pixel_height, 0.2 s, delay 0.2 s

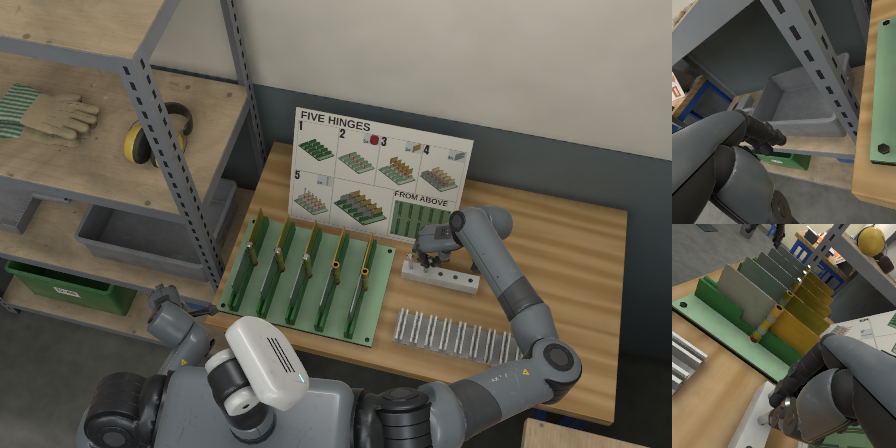R 175 1439 735, -1 100 0, -96 -1 27, 0, tips 17 38 123, 24 54 125, 6 56 125, -13 40 59. L -409 1481 626, 0 100 0, 48 0 -88, 96, tips 17 13 122, 29 -106 123, 6 -107 125, -18 -107 121. Base. Camera 1537, -3 86 50, 100 3 0

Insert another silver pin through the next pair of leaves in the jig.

R423252161500500500499t501507498i500496499m500495498r500501497 L178314056 B500500500
